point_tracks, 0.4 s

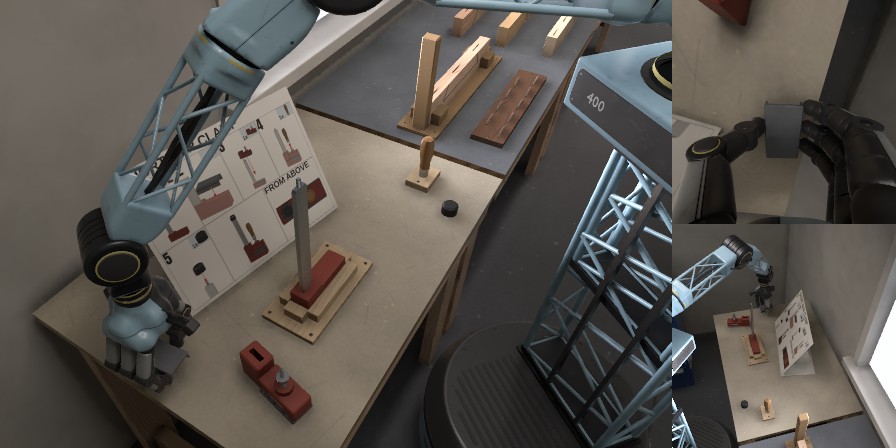R -298 225 887, 0 71 71, -43 64 -64, 44, tips 0 -36 176, 30 32 178, 0 32 178, -30 32 178. Camera 837, 0 -71 -71
0: (142.9, 313.4, 0.802)
1: (173.2, 339.5, 0.907)
2: (149.2, 369.3, 0.866)
3: (0.000, -0.036, 0.176)
4: (0.030, 0.032, 0.178)
5: (0.000, 0.032, 0.178)
6: (-0.030, 0.032, 0.178)

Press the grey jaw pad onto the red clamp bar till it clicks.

0: (134.7, 259.6, 0.745)
1: (164.9, 297.0, 0.846)
2: (146.6, 320.7, 0.813)
3: (0.000, -0.023, 0.173)
4: (0.030, 0.025, 0.176)
5: (0.000, 0.025, 0.176)
6: (-0.030, 0.025, 0.176)
